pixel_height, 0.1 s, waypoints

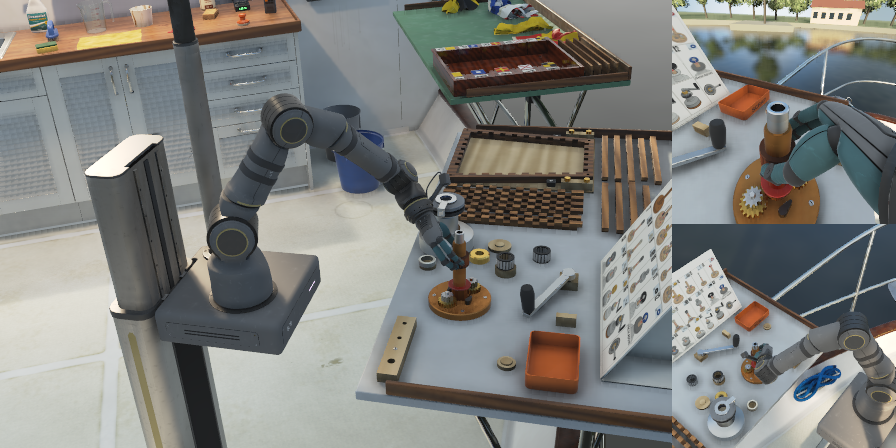R 190 886 1434, 66 74 -14, -21 0 -98, 35, tips 12 15 104, 18 62 105, 3 63 105. Base. Camera 1003, -4 48 88, 100 8 0

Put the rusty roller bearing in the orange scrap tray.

R458231179500500500486t501510498i500493499m500495499 B501499500
